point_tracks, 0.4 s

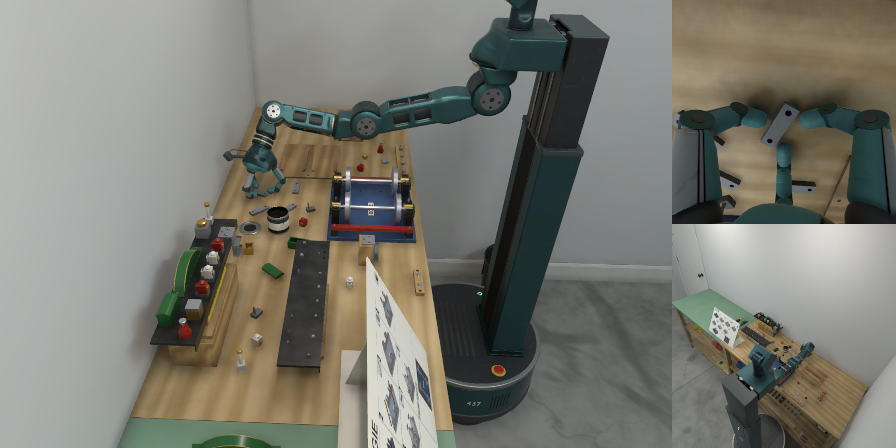R -229 -93 1602, -8 82 57, 47 -48 74, 41, tips 0 -29 137, 25 14 136, -25 15 136. Base. Camera 854, 1 -81 -58
0: (258.8, 156.8, 1.533)
1: (253.0, 196.6, 1.579)
2: (264.8, 187.8, 1.625)
3: (0.000, -0.029, 0.137)
4: (0.025, 0.014, 0.136)
5: (-0.025, 0.015, 0.136)
base: (0.000, 0.000, 0.000)

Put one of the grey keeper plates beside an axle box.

0: (259.0, 157.4, 1.535)
1: (253.8, 196.7, 1.583)
2: (264.3, 188.7, 1.624)
3: (0.000, -0.024, 0.137)
4: (0.022, 0.013, 0.136)
5: (-0.022, 0.013, 0.137)
